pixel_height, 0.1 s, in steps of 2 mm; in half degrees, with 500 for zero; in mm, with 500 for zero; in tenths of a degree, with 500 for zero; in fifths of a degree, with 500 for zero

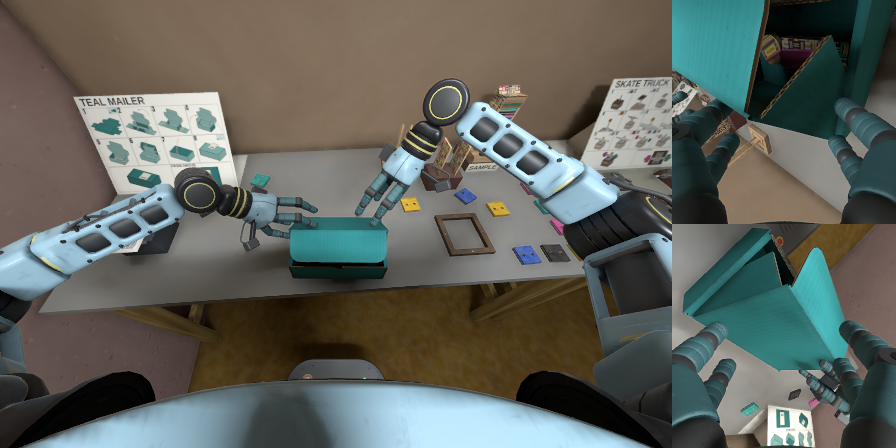R 89 377 314, -41 87 -26, -49 -45 -75, 91, tips 19 -53 131, 19 53 131, -19 53 131, -19 -53 131. L -91 440 317, 68 71 18, -73 67 12, 82, tips 18 49 131, 19 -49 131, -19 -49 131, -19 49 131. Base. Head 0 54. Camera 1407, 0 81 58, 100 0 0

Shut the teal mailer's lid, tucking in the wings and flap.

R361212511504462487499t500500500i500500500m500500500r500500500 L297222483500500500498t500500500i500502500m500499500r500500500 B500500500
